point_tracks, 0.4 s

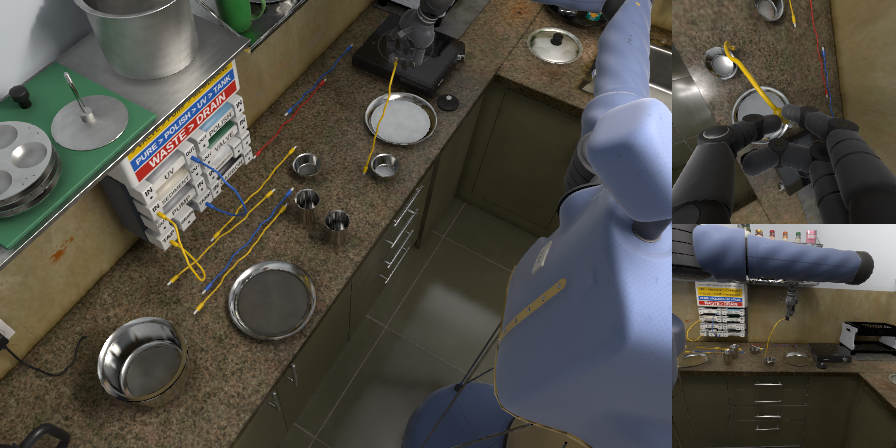R 184 -491 1707, -31 36 88, -56 -82 14, 0, tips 0 -15 170, 15 6 175, -15 -26 119. Base. Camera 1502, 0 -55 -83
0: (415.0, 30.4, 1.602)
1: (399.3, 59.7, 1.706)
2: (395.4, 54.5, 1.709)
3: (0.000, -0.015, 0.170)
4: (0.015, 0.006, 0.175)
5: (-0.015, -0.026, 0.119)
base: (0.000, 0.000, 0.000)

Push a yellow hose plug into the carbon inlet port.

0: (422.3, 36.3, 1.523)
1: (402.0, 68.5, 1.619)
2: (397.6, 63.1, 1.621)
3: (0.000, -0.004, 0.165)
4: (0.015, -0.013, 0.164)
